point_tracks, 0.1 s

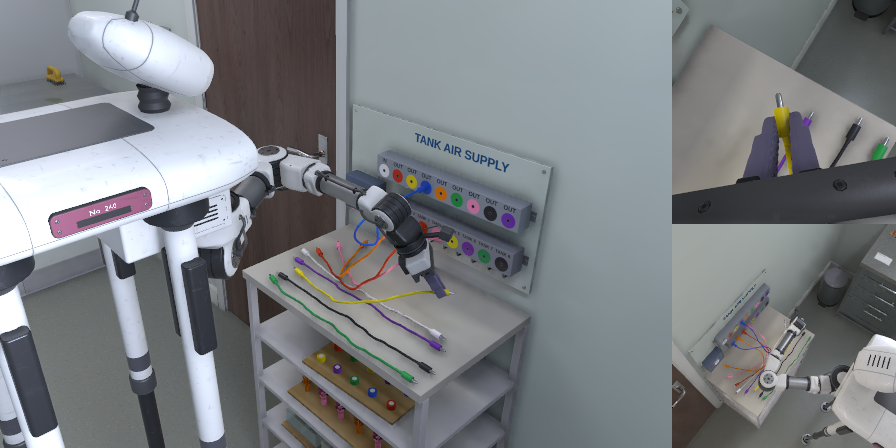R 233 147 1364, 52 77 37, -9 48 -87, 12. Base. Camera 924, 0 -88 -47
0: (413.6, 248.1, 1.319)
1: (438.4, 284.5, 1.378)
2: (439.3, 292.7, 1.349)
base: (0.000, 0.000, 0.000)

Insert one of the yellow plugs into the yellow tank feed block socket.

0: (414.2, 241.0, 1.328)
1: (437.5, 276.4, 1.390)
2: (439.6, 281.3, 1.373)
